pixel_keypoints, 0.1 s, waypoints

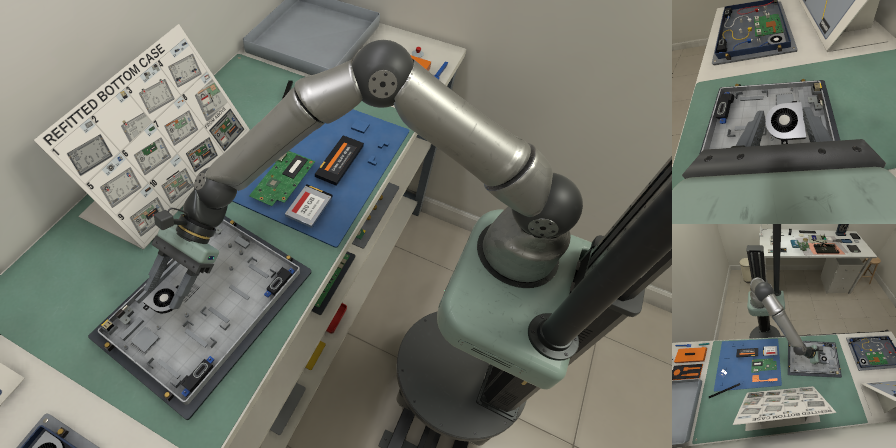R -323 130 892, -46 89 8, -83 -46 31, 55. Base. Camera 891, 1 -58 -82

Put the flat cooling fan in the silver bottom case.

R334560486319658487294632483 B500500500
